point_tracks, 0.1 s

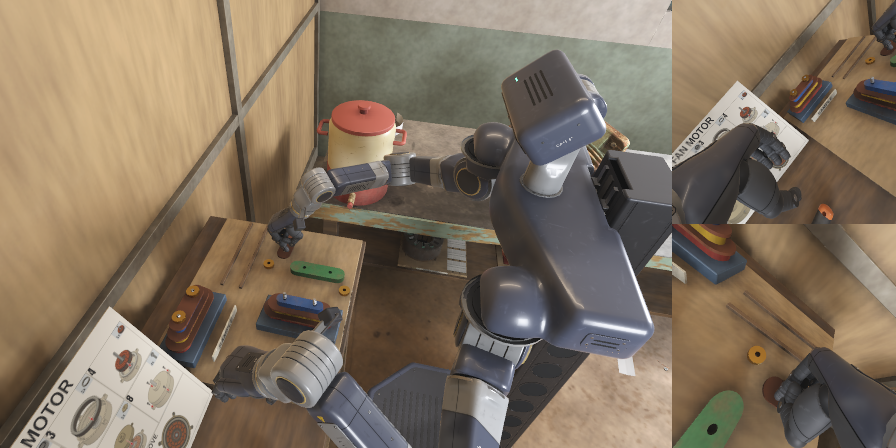R -135 65 1206, 10 74 66, -98 -5 21, 0, tips 21 44 80, 17 48 125, 6 43 75, -10 40 66, -22 38 60. L -131 271 719, -3 72 69, 86 38 -35, 40, tips 15 -19 124, 21 -74 126, 4 -74 126, -12 -75 122, -27 -76 110. Base. Camera 912, 4 -72 -69
0: (277.7, 213.8, 1.127)
1: (289.4, 246.9, 1.204)
2: (282.5, 246.5, 1.209)
3: (0.021, 0.044, 0.080)
4: (0.017, 0.048, 0.125)
5: (0.006, 0.043, 0.075)
6: (-0.010, 0.040, 0.066)
7: (-0.022, 0.038, 0.060)
10: (247.9, 349.9, 0.636)
11: (270.1, 397.3, 0.709)
12: (241.5, 378.7, 0.730)
13: (0.015, -0.019, 0.124)
14: (0.021, -0.074, 0.126)
15: (0.004, -0.074, 0.126)
16: (-0.012, -0.075, 0.122)
17: (-0.027, -0.076, 0.110)
base: (0.000, 0.000, 0.000)

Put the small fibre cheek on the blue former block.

0: (277.3, 211.2, 1.122)
1: (289.4, 244.6, 1.199)
2: (282.4, 244.2, 1.203)
3: (0.021, 0.044, 0.081)
4: (0.017, 0.049, 0.125)
7: (-0.022, 0.038, 0.059)
10: (247.9, 349.9, 0.636)
11: (270.2, 397.3, 0.709)
12: (241.4, 378.7, 0.730)
13: (0.016, -0.019, 0.124)
base: (0.000, 0.000, 0.001)
